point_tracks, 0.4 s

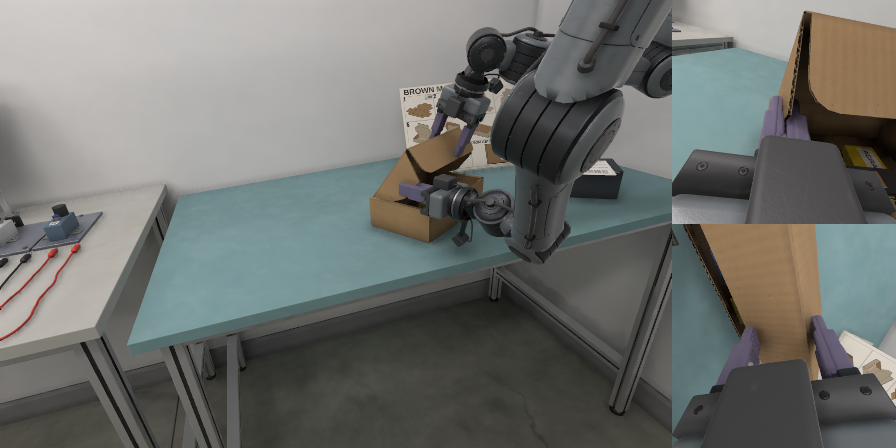R 258 -188 857, -17 73 66, -67 -57 47, 59. L 156 -78 811, -65 -28 70, 76 -32 57, 6. Base. Camera 408, -10 -90 -43
0: (466.4, 92.4, 0.778)
1: (459.8, 150.4, 0.839)
2: (432.2, 134.4, 0.876)
10: (453.5, 200.7, 0.727)
11: (409.6, 186.0, 0.819)
12: (401.9, 189.2, 0.804)
base: (0.000, 0.000, 0.000)

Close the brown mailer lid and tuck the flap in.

0: (466.6, 92.9, 0.779)
1: (459.8, 150.7, 0.839)
2: (432.6, 134.8, 0.876)
10: (453.9, 201.0, 0.728)
11: (412.1, 185.4, 0.824)
12: (400.0, 190.4, 0.800)
